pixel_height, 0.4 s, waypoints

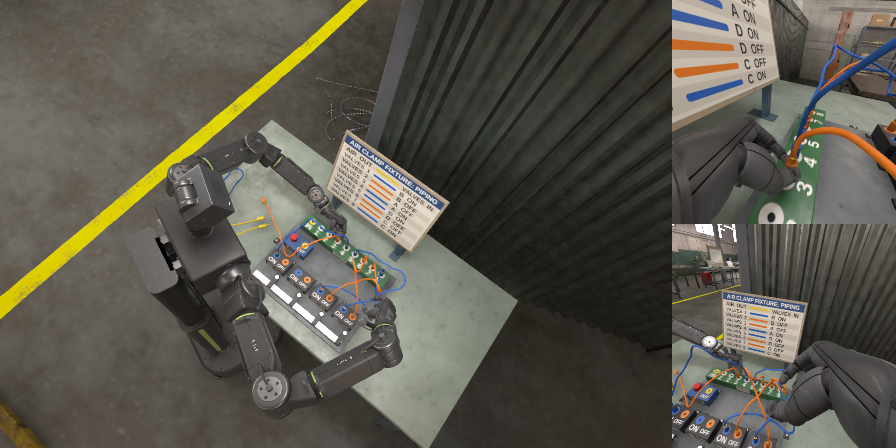R 218 1214 310, -42 82 39, 68 0 73, 14, tips 13 21 105, 12 58 106, 5 37 63, -8 33 55, -18 33 50. L 163 1574 668, 2 68 -73, -100 1 -2, 2, tips 17 -29 104, 13 -50 105, 6 -38 53, -8 -36 47, -18 -35 43. Base. Camera 1652, 9 90 42, 100 -10 0

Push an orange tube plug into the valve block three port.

R369303438500500500501t500500500i500500500m500500500r500500499l500500500 L337236083500500500498t500474488i505524488m500500500r500500500l501501501 B500500500
